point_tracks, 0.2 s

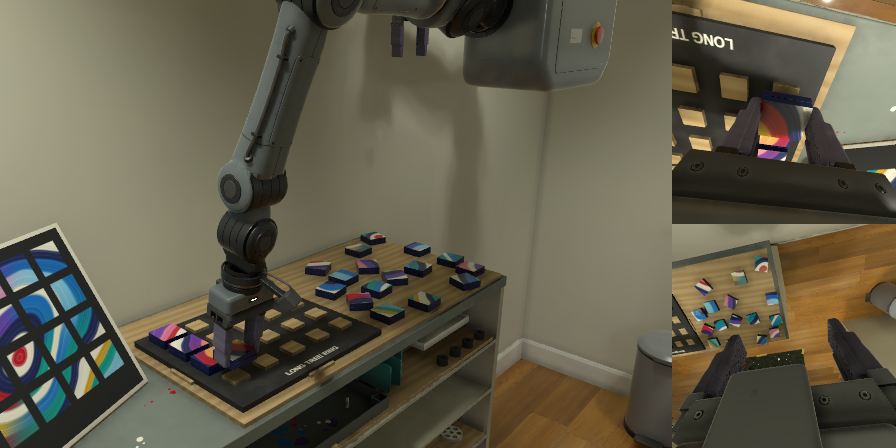R 186 -436 1586, -1 95 31, 66 -22 71, 94. L -158 202 1005, -14 90 41, -66 22 -71, 49. Base. Camera 577, 1 -95 -31
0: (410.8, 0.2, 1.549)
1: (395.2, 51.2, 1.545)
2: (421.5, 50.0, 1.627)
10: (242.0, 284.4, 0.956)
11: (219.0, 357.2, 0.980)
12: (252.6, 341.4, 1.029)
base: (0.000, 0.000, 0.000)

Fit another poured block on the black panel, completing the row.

10: (243.0, 292.8, 0.959)
11: (222.4, 364.0, 0.987)
12: (251.5, 350.0, 1.029)
